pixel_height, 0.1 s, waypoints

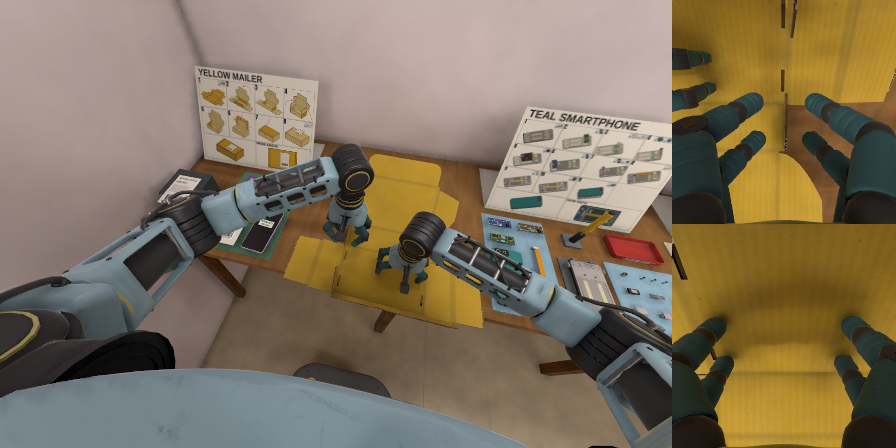R 172 613 276, 3 99 13, -97 0 24, 90, tips 19 -53 131, 19 53 131, -19 53 131, -19 -53 131. L 30 529 333, 0 100 -1, -97 0 25, 32, tips 18 24 131, 19 -24 131, -19 -24 131, -19 24 131. Base. Head 12 55. Camera 629, 0 82 57, 100 0 0

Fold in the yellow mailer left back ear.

R398271005500500500505t500498500i500504500m500500500r500500500 L346235079500500499501i500499500m500500500r500501500 B500500500 E498500
